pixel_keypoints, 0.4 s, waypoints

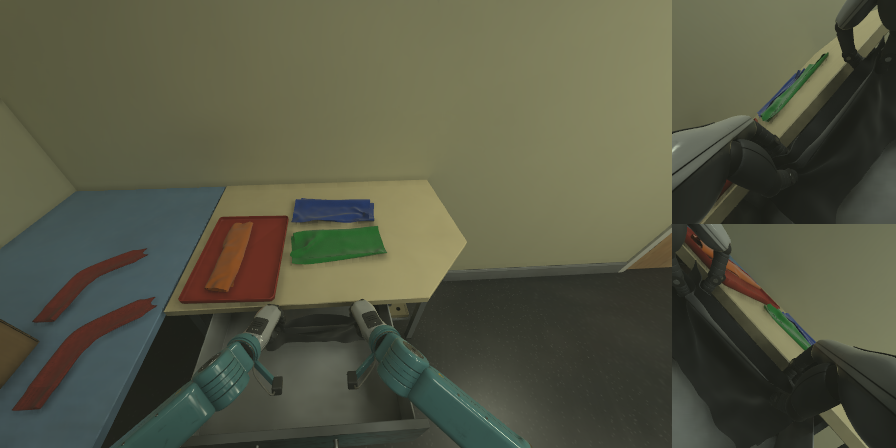R 55 255 636, -9 49 87, -26 -85 46, 0, tips 16 41 123, 21 55 125, 5 56 125. L -148 263 626, 5 49 87, -16 87 -47, 1, tips 15 -40 123, 22 -55 125, 4 -58 124. Base. Head 0 41. Camera 1388, 0 -75 -66

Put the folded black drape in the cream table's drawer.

R527690518523716489521703495t501514494i499489496m500494497 L432698521442721494444712493t502484494i498512495m500504498 B500500500
